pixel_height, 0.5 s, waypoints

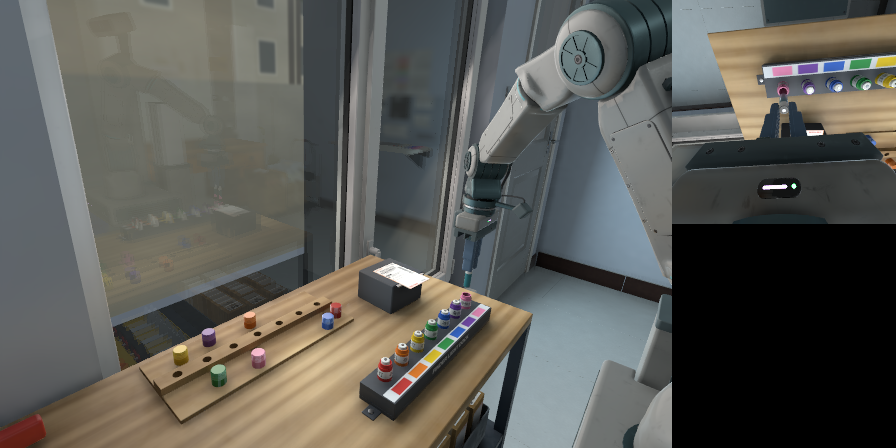R 301 345 746, -1 100 0, -67 0 -74, 13. Base. Camera 485, 1 33 94, 100 -2 0

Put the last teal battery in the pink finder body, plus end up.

R470267130500500500495
